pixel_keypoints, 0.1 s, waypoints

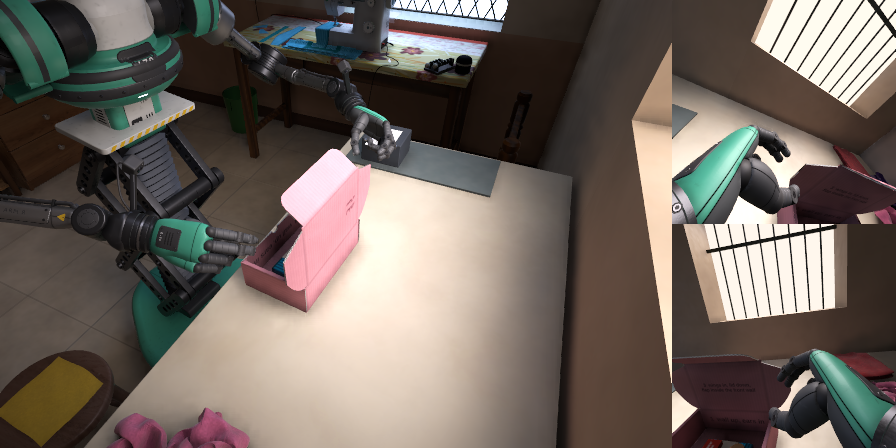R -163 31 709, 68 17 72, 70 14 -70, 37, tips 15 21 124, 24 73 125, 7 73 125, -10 40 66, -21 39 59. L 75 -167 949, -21 87 -45, -97 -15 17, 40, tips 15 -19 124, 24 -74 125, 6 -75 126, -10 -41 66, -21 -39 60. Base. Camera 697, 0 -75 -66

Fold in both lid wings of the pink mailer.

R335535473393531483414546480t500499500i500500500m500500500r500500499l499500499 L540332500521388500543393501t500500500i500500501m500500500r500500500l501500500 B500500500
